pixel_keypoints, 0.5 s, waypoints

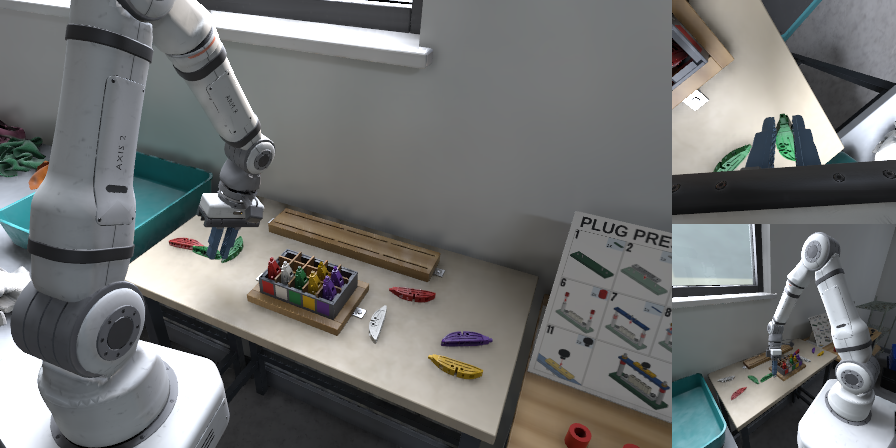R -232 55 957, -36 83 43, -77 0 -64, 16. Base. Camera 688, 0 -82 -57

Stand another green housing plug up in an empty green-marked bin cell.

R441411490431506441415499460 B500500500
